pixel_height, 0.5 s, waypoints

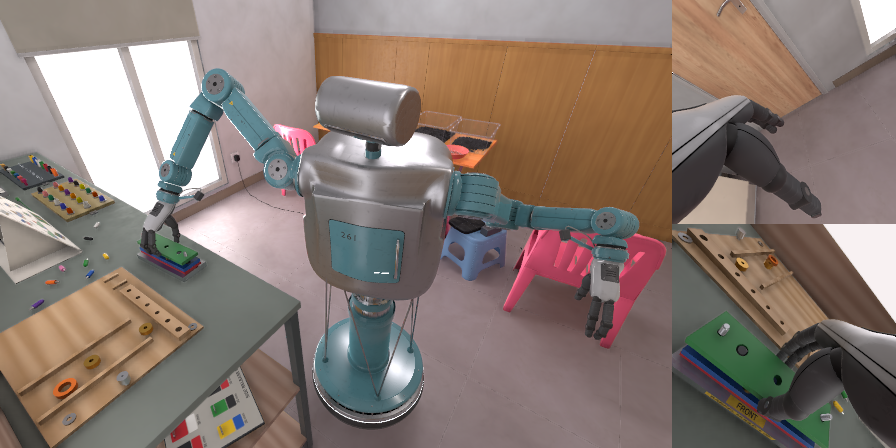R -526 609 800, -3 100 0, -51 -1 -86, 54, tips 15 11 124, 24 80 126, 7 80 126. L 585 627 538, 0 100 0, 31 0 95, 96, tips 15 12 123, 21 -106 124, 4 -106 125. Base. Camera 676, -1 56 83, 100 1 0

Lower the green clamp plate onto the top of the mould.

R165244070500500500516t500493500i500508500m500508500 L584312050 B500500500
